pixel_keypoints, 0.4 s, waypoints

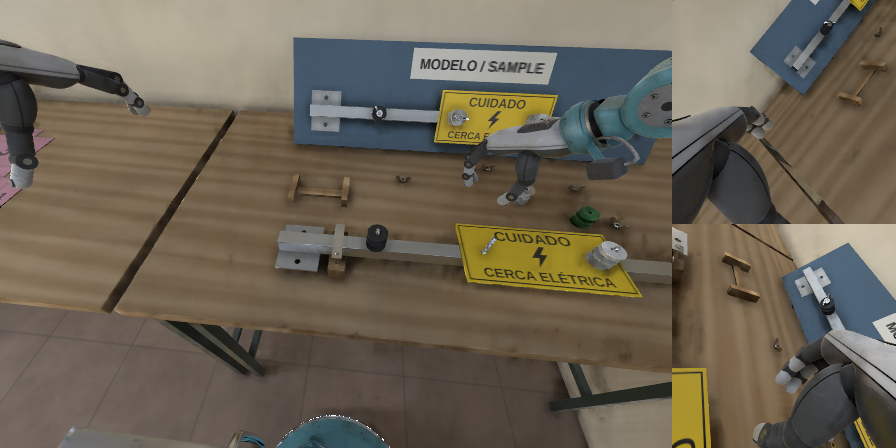R 262 -62 461, 0 63 78, -63 -61 49, 47, tips 15 16 124, 21 77 125, 4 78 125. L -305 -98 336, 0 63 78, -36 72 -59, 96, tips 15 33 110, 21 -126 110, 4 -126 112. Base. Head 6 51. Camera 413, 0 -63 -78

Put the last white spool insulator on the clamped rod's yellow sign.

R739345653715445626679416623t500500500i500500500m500500500 L167215499t500500500i500500500m500500500 B500500500 E501500
